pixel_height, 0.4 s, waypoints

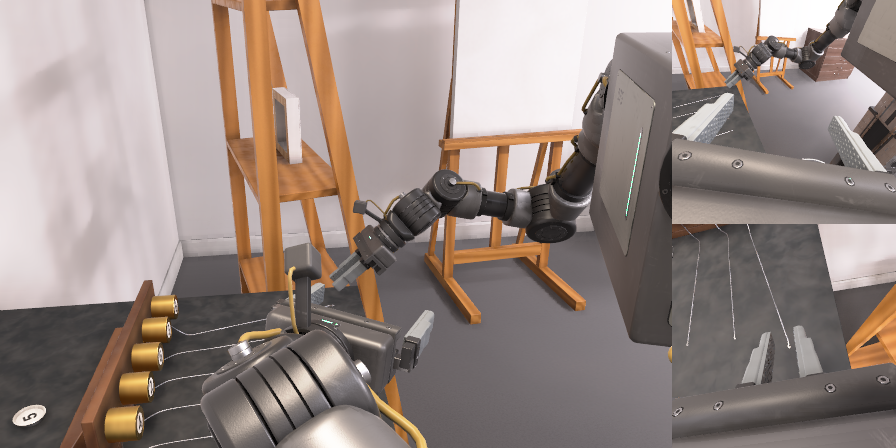R -11 563 1037, -76 63 -14, -18 0 98, 24. L 25 316 518, 39 19 90, 91 6 -40, 110. Base. Camera 621, -1 39 92, 100 3 0

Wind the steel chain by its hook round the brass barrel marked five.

R331301009500500500500 L368308305 B500500500
